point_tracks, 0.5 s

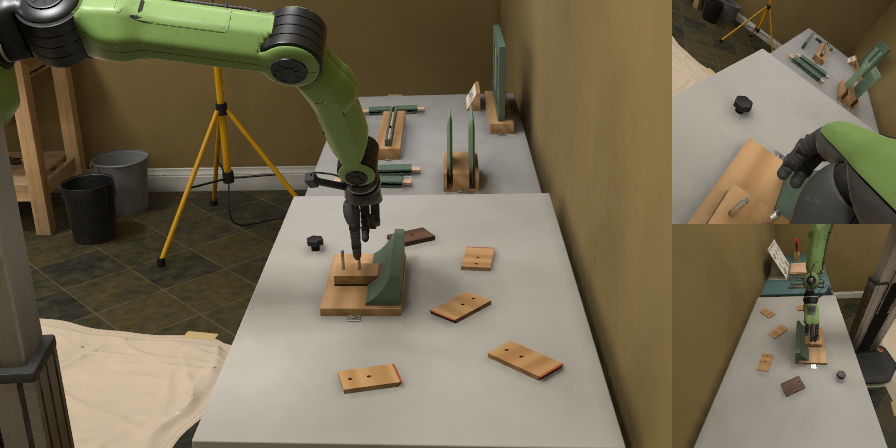R 42 35 1752, 5 93 36, 11 -37 92, 66, tips 15 6 124, 24 87 126, 6 87 125, -10 40 66. Base. Camera 771, -5 -93 -37
0: (355.4, 180.6, 1.708)
1: (355.9, 251.3, 1.712)
2: (359.8, 233.4, 1.792)
3: (0.015, 0.006, 0.124)
4: (0.024, 0.087, 0.126)
5: (0.006, 0.087, 0.125)
6: (-0.010, 0.040, 0.066)
base: (0.000, 0.000, 0.000)

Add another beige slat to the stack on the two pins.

0: (353.2, 164.3, 1.693)
1: (354.0, 235.6, 1.698)
2: (358.3, 217.8, 1.777)
6: (-0.010, 0.040, 0.065)
